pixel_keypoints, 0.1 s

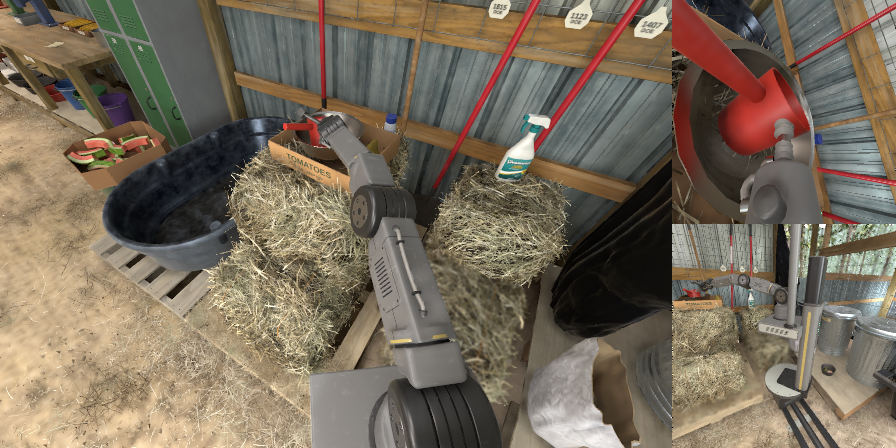R -41 -339 960, -18 -43 88, 28 -88 -38, 0. Base. Head -6 48. Camera 1362, 0 -67 -74

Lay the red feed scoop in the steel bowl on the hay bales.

R493364514486360512488351512 B500500500
